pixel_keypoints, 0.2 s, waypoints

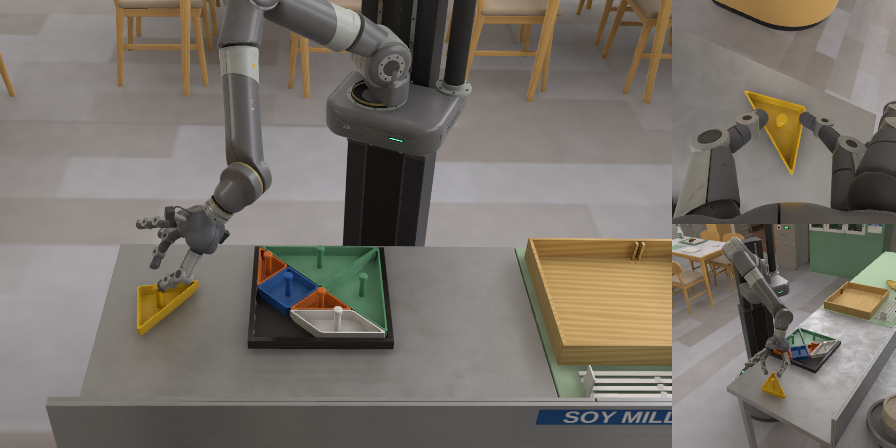R -369 100 1780, -67 68 28, -37 -65 66, 42, tips 0 -34 176, 30 125 157, 0 32 179, -30 125 157. Base. Camera 1301, 3 -78 -62

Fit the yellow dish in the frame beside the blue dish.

R361517503328587505323563501t500506500i500500500m500493500r500500500 B500500500
